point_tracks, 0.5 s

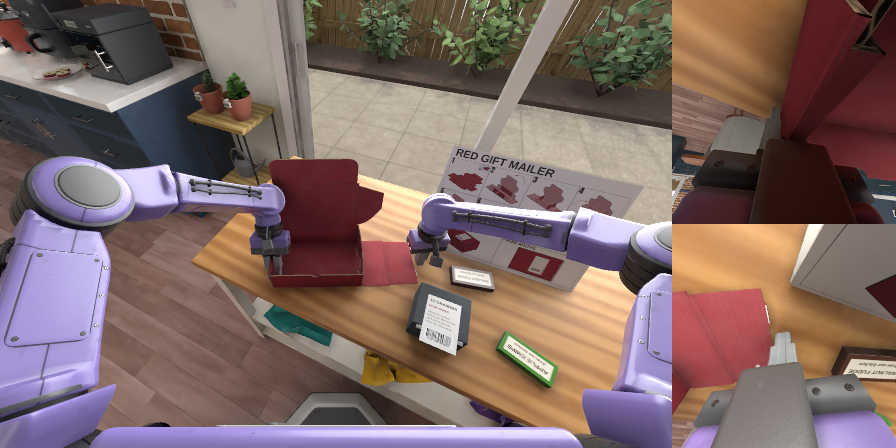R 248 106 734, 3 64 77, 100 -9 3, 0. L -171 137 688, 0 91 40, 100 0 1, 13. Base. Head 0 50. Camera 644, 0 -64 -77
0: (428.8, 234.0, 0.642)
1: (415.1, 258.8, 0.734)
2: (421.8, 258.2, 0.734)
10: (269.0, 233.5, 0.640)
11: (279.6, 272.1, 0.689)
12: (267.7, 272.2, 0.688)
base: (0.000, 0.000, 0.000)
head: (0.001, 0.874)

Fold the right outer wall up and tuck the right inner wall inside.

0: (424.4, 234.1, 0.645)
1: (411.3, 258.8, 0.737)
2: (417.9, 258.2, 0.738)
10: (269.6, 234.0, 0.646)
11: (277.4, 272.9, 0.692)
12: (270.3, 272.9, 0.692)
head: (0.003, 0.873)
